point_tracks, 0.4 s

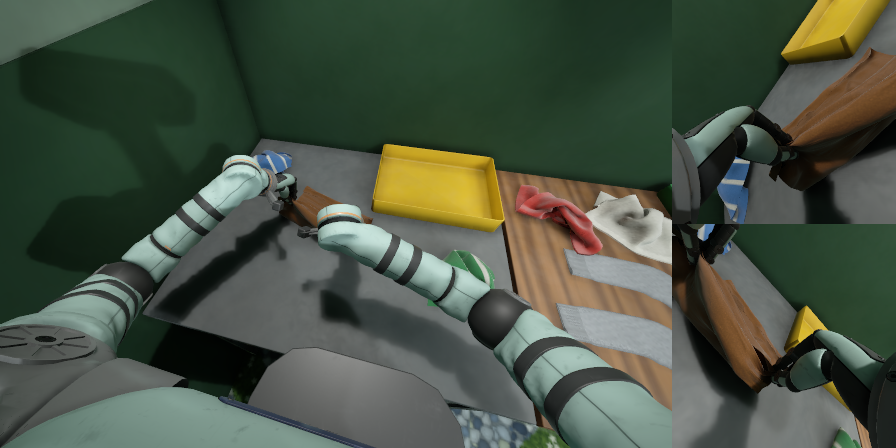R 34 17 618, 5 52 85, 32 -82 48, 0, tips 12 33 104, 18 43 106, 4 32 102. L -127 -70 696, 5 54 84, -49 75 -45, 0, tips 13 -33 105, 19 -42 106, 3 -39 104. Base. Head 14 49. Camera 1382, -2 -58 -81
0: (348.4, 201.6, 0.516)
1: (347.4, 233.1, 0.613)
2: (349.7, 226.5, 0.623)
3: (0.012, 0.033, 0.104)
4: (0.018, 0.043, 0.106)
5: (0.004, 0.032, 0.102)
10: (280.3, 168.0, 0.595)
11: (288.4, 201.0, 0.692)
12: (292.4, 196.1, 0.701)
13: (0.013, -0.033, 0.105)
14: (0.019, -0.042, 0.106)
15: (0.003, -0.039, 0.104)
base: (0.000, 0.000, 0.000)
head: (0.250, 0.848)

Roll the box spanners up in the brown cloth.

0: (349.9, 198.9, 0.509)
1: (349.3, 229.2, 0.610)
2: (351.4, 222.4, 0.618)
3: (0.017, 0.066, 0.085)
4: (0.015, 0.018, 0.092)
5: (0.005, 0.027, 0.099)
10: (280.6, 165.0, 0.591)
11: (289.9, 197.5, 0.690)
12: (293.9, 192.4, 0.698)
13: (0.018, -0.070, 0.084)
14: (0.014, -0.018, 0.092)
15: (0.005, -0.031, 0.099)
head: (0.248, 0.848)
